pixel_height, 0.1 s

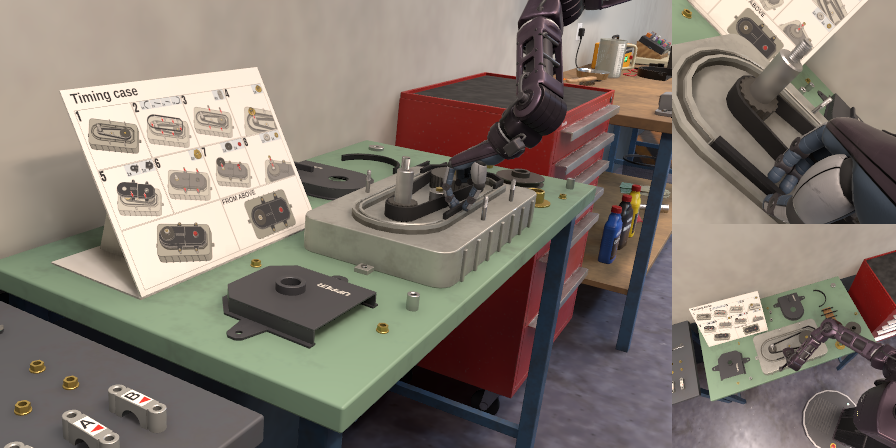R 235 370 1193, -2 100 3, -86 -4 51, 8, tips 13 31 104, 20 52 105, 5 52 105, -8 35 50, -18 34 45. Base. Camera 455, 2 33 94, 100 -7 0

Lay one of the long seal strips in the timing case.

R461200090500500500503t500497500i500500500m500502500r500500501l500500501 B500500500
